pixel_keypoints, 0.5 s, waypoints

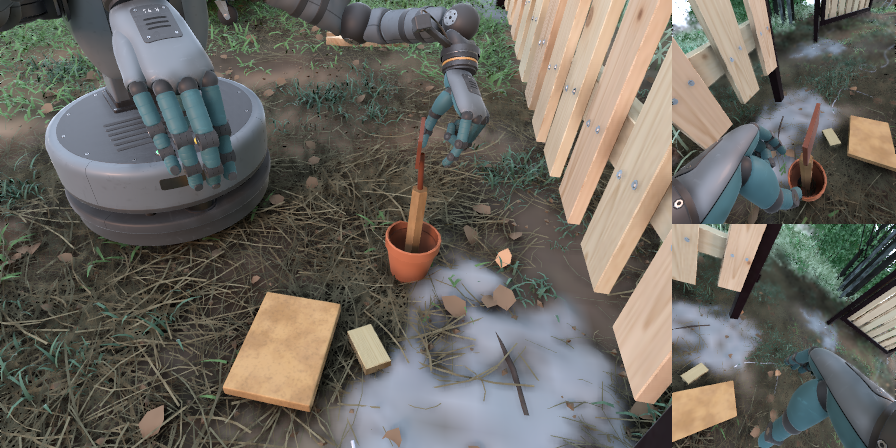R -140 -83 486, 0 77 64, 55 54 -64, 96, tips 15 -12 123, 21 106 124, 4 106 125, -13 107 122, -28 104 102. L 174 -127 815, -41 81 42, -48 -58 65, 35, tips 15 -12 124, 16 -79 125, 6 -43 73, -10 -40 65, -21 -39 59. Camera 682, 0 -77 -64

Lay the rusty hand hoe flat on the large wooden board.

R340200500346346500387419500 L644367571586428532606454526t500502500i500495500m500500502r500500502l500501501
